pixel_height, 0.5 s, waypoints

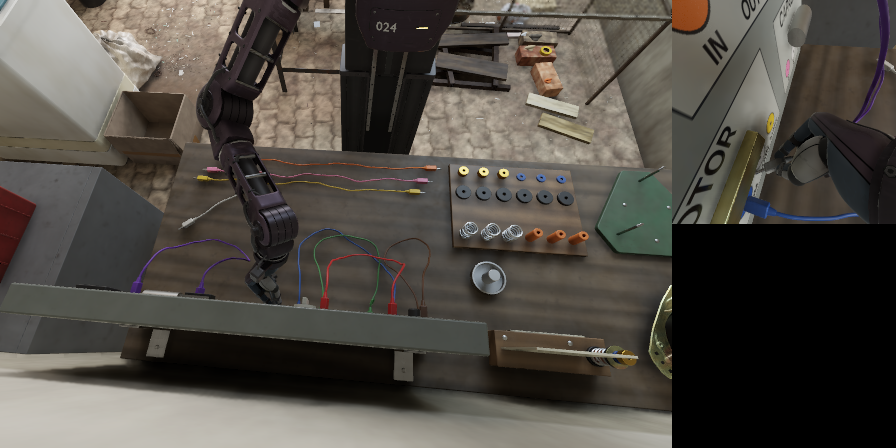R -151 670 85, 31 70 -64, -86 50 14, 0, tips 5 31 103, 14 45 106, 6 38 53, -9 36 47, -19 35 43. Base. Camera 739, -2 93 36, 100 3 0

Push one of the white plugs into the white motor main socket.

R270304069500500500500t521531485i506471483m500500500r500500500l500500500 B500500500
